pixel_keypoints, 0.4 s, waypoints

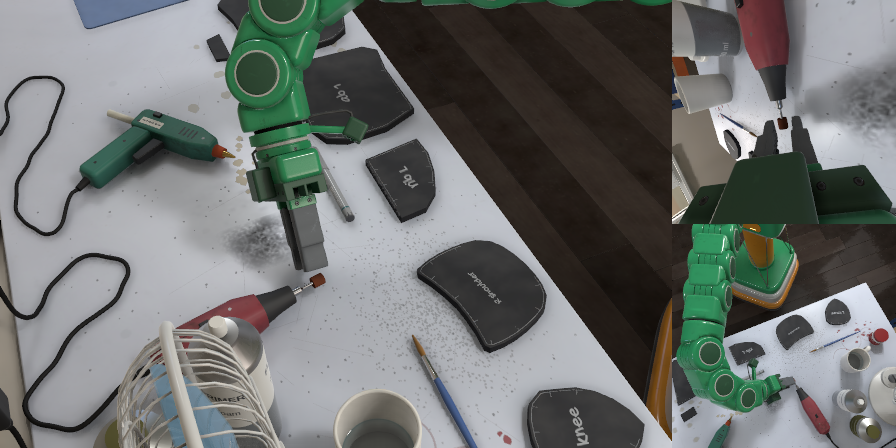R -31 40 883, 23 97 11, -35 -2 94, 21. Camera 1485, -6 -65 -76

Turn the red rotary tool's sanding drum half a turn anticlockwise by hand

R457425501484579501473575501
